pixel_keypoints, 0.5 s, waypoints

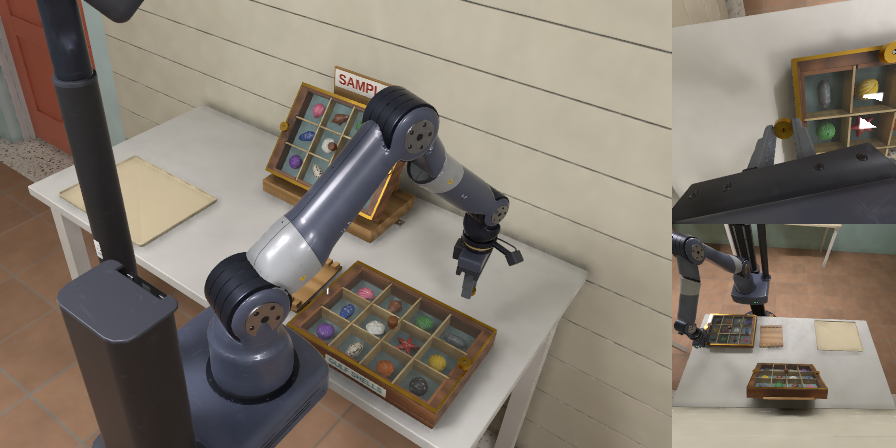R 290 139 1370, -2 79 61, -46 54 -71, 26. Base. Camera 1840, 3 -79 -61

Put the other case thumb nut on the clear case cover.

R551516510545571508549588511 B500500500
